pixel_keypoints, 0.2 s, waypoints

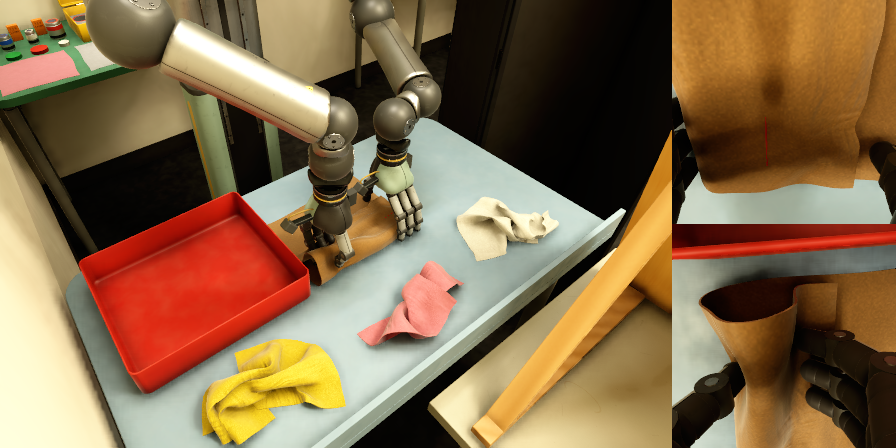R -14 50 911, -3 68 73, -60 -60 53, 35, tips 0 -34 144, 23 16 145, 0 19 145, -23 22 145. L 112 -26 1007, 2 71 71, -60 -55 58, 120, tips 0 70 145, 23 -68 146, 0 -68 147, -23 -68 146. Base. Camera 714, -2 -71 -70

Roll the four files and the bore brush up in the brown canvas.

R492477508500555505482525509i500503502m500501501r500502501 L553416499529455501573510497t500500500m500500499 B500500500
